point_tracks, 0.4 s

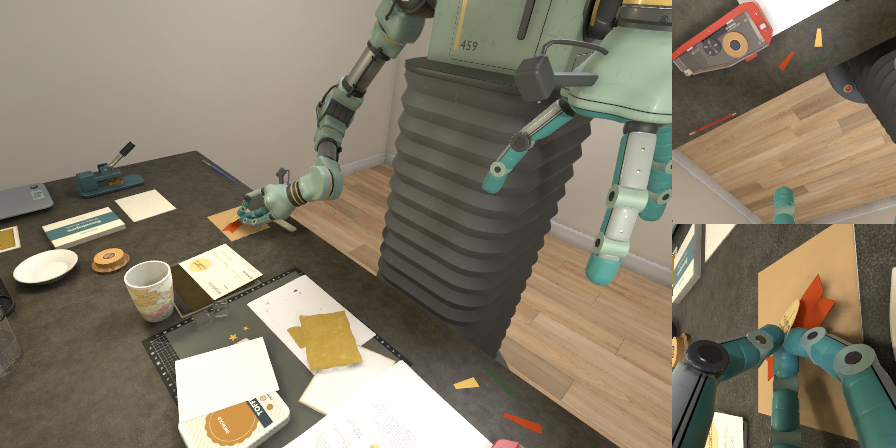R -236 -23 966, -88 31 37, 45 80 40, 0, tips 0 -9 148, 5 5 148, -6 5 148. L 219 -10 337, -5 85 53, -66 -43 61, 142, tips 0 82 147, 71 -41 147, -71 -41 147. Camera 531, 5 -85 -53
0: (282.1, 198.8, 0.922)
1: (241.7, 211.0, 0.962)
2: (246.0, 217.3, 0.970)
3: (0.000, -0.009, 0.148)
4: (0.005, 0.005, 0.148)
5: (-0.006, 0.005, 0.148)
10: (641.8, 71.3, 0.274)
11: (494.2, 180.4, 0.387)
12: (689.1, 255.1, 0.288)
13: (0.000, 0.082, 0.147)
14: (0.071, -0.041, 0.147)
15: (-0.071, -0.041, 0.147)

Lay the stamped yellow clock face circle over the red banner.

0: (282.1, 198.7, 0.922)
1: (240.7, 209.6, 0.960)
2: (246.9, 218.8, 0.972)
3: (0.000, -0.014, 0.147)
4: (0.012, 0.007, 0.146)
5: (-0.012, 0.007, 0.147)
10: (642.0, 71.4, 0.274)
11: (494.3, 180.6, 0.387)
12: (689.4, 255.3, 0.287)
